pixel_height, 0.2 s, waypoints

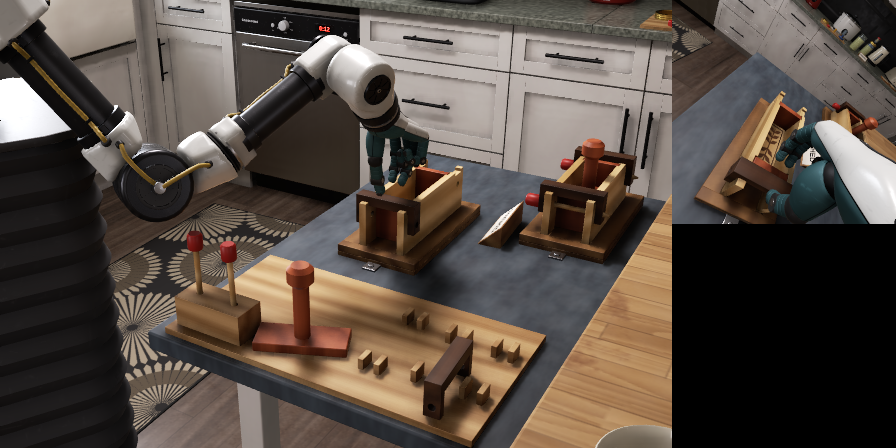R 76 508 1203, -1 100 2, 57 -1 82, 35, tips 15 22 124, 24 72 125, 6 72 125, -10 40 64, -21 39 59. Base. Camera 638, -1 43 90, 100 1 0

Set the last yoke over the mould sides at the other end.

R388170148500499500499t500500500i500499500m501500500r500500501l500500500 B500500500
